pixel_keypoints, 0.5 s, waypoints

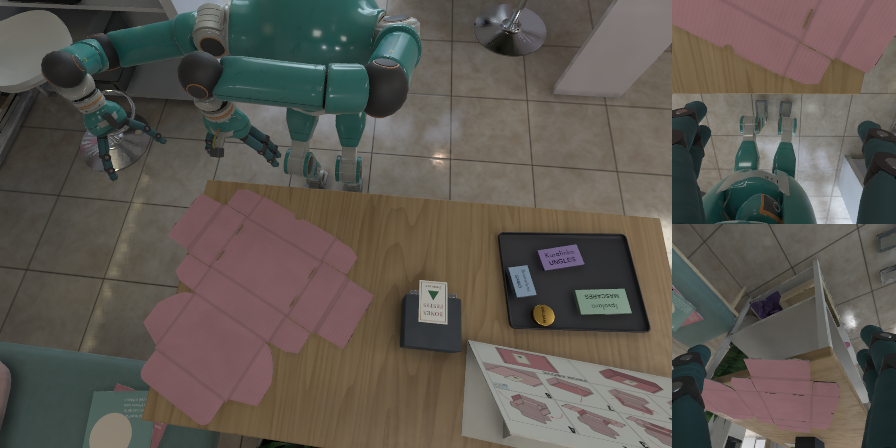R -507 -173 942, 25 62 74, 59 -71 40, 126, tips 0 -75 146, 12 74 147, -12 74 147. L -205 -156 820, 6 37 93, -98 -14 11, 126, tips 0 75 145, 12 -74 147, -12 -74 147. Base. Camera 891, -5 -37 -93

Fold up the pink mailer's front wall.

R284383456307473442327409481 L389343499376388499438399499
